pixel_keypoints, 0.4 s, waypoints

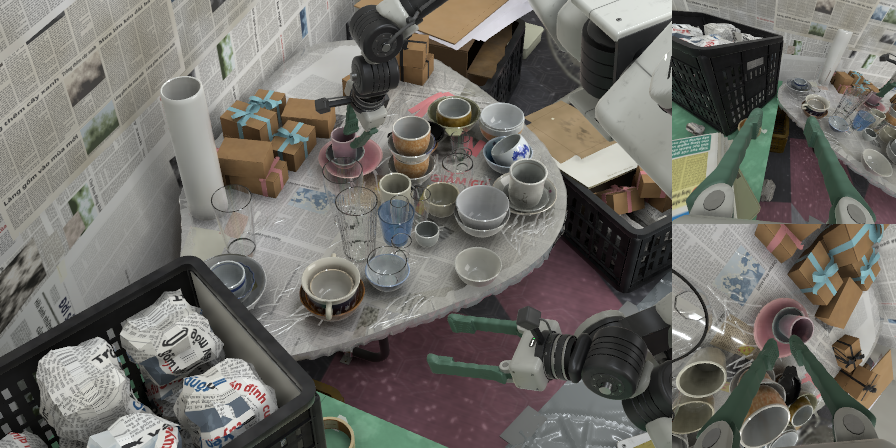R 40 -188 1852, -13 37 92, -42 -86 29, 18. L 170 180 1315, -81 -3 58, 45 -65 61, 67. Camera 1300, -6 -71 -71

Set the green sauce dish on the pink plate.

R526295480521351481513328481 L686690500622646500600709500
